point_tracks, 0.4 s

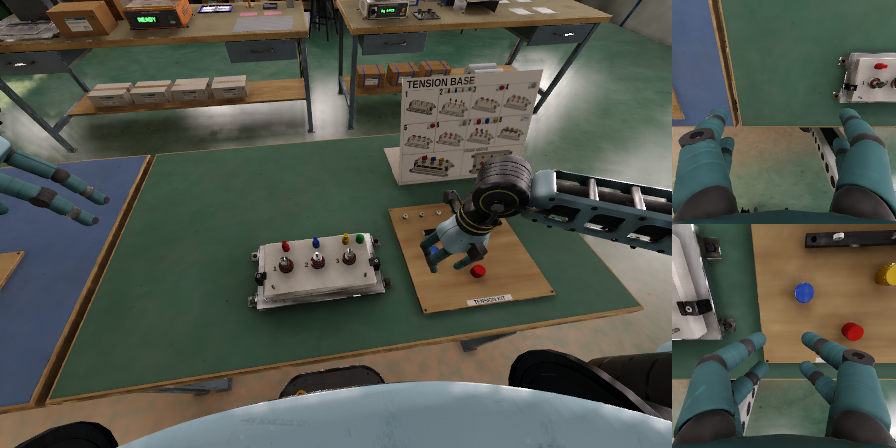R 232 75 523, -1 58 81, 99 -11 9, 36, tips 19 -26 131, 19 26 131, -19 26 131, -19 -26 131. L -401 -16 327, 0 58 81, 99 -11 8, 112, tips 19 66 131, 19 -66 131, -19 -66 131, -19 66 131. Base. Camera 568, 0 -58 -81
0: (467.8, 226.2, 0.425)
1: (430.1, 259.5, 0.520)
2: (454.7, 256.4, 0.525)
3: (0.019, -0.026, 0.131)
4: (0.019, 0.026, 0.131)
5: (-0.019, 0.026, 0.131)
6: (-0.019, -0.026, 0.131)
10: (-88.3, 132.6, 0.230)
11: (90.2, 206.2, 0.332)
12: (-15.6, 216.4, 0.322)
13: (0.019, 0.066, 0.131)
14: (0.019, -0.066, 0.131)
15: (-0.019, -0.066, 0.131)
16: (-0.019, 0.066, 0.131)
base: (0.000, 0.000, 0.000)

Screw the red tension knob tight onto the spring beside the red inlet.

0: (519.0, 241.1, 0.452)
1: (474.7, 270.2, 0.548)
2: (497.9, 267.1, 0.552)
10: (-88.0, 132.4, 0.229)
11: (90.4, 206.2, 0.332)
12: (-15.6, 216.3, 0.322)
